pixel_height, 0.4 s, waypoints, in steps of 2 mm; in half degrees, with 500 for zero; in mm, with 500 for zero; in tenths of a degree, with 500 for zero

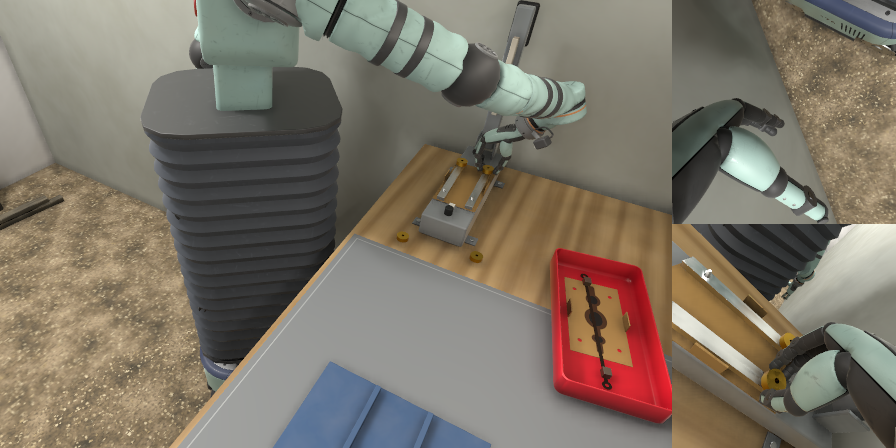R 360 527 846, 0 100 0, -82 0 58, 20, tips 13 22 105, 21 55 106, 5 55 105. L -320 866 1253, -72 67 18, -69 -71 -12, 81, tips 13 10 103, 18 -89 104, 3 -89 105. Base. Camera 1366, 2 64 77, 100 -3 0

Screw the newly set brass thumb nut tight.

R487167419499552500482t502524491i498487495m500491496 L232181250 B501500500
